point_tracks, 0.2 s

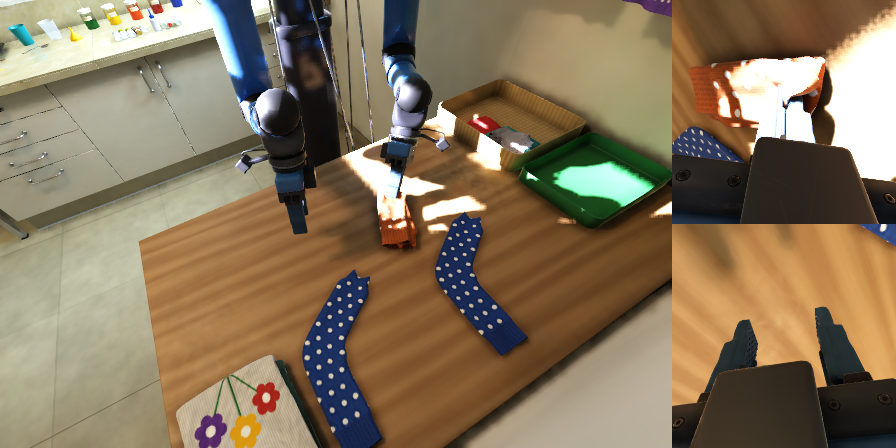R -75 -11 665, 10 80 60, 5 60 -80, 54. L 141 -79 780, -14 92 36, 39 -29 88, 5. Base. Camera 601, -8 -63 -77
0: (288.6, 166.5, 0.593)
1: (300.1, 208.1, 0.694)
2: (298.7, 228.5, 0.635)
10: (402.6, 141.8, 0.736)
11: (393.1, 190.1, 0.790)
12: (390.9, 192.1, 0.769)
base: (0.000, 0.000, 0.000)

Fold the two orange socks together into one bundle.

10: (402.3, 142.6, 0.739)
11: (393.1, 190.5, 0.796)
12: (390.3, 192.9, 0.768)
